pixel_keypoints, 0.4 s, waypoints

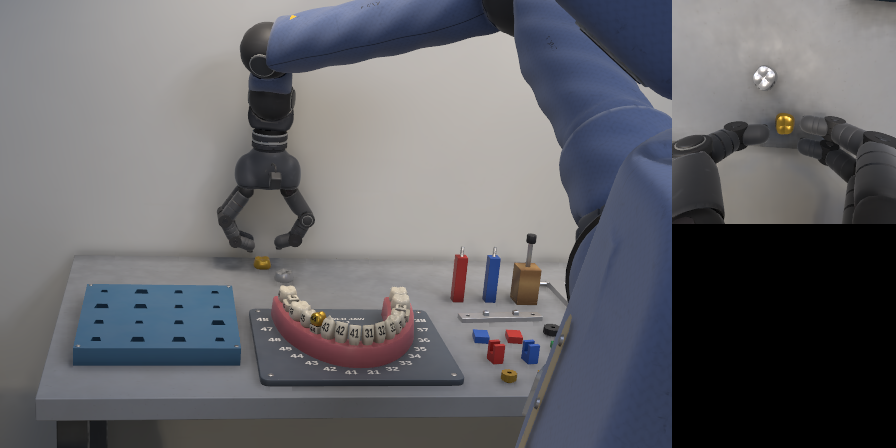R -124 40 1808, -7 95 31, -99 -2 -17, 33, tips 0 -28 158, 15 28 160, -15 27 160. Base. Camera 1420, 7 -95 -30

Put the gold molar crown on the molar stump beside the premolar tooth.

R430465506443562508409562507t500500500i500500500m500500500 B500500500
